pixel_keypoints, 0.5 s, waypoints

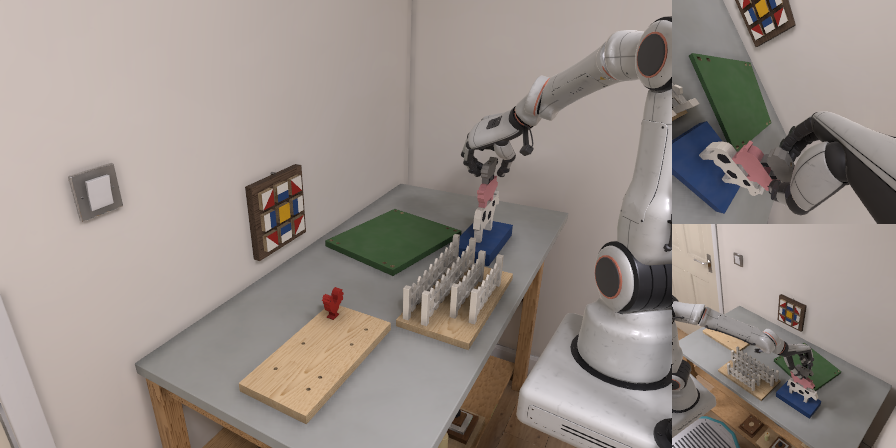R 423 -149 1394, 29 56 78, -86 -20 46, 39, tips 21 37 176, 33 97 178, 8 97 178, -14 59 87, -31 57 78. Base. Camera 1453, -4 -91 -41

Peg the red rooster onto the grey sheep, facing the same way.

R650363494664411493640406496t500498501i500501501m501501500r500500505l500500506 B500500500
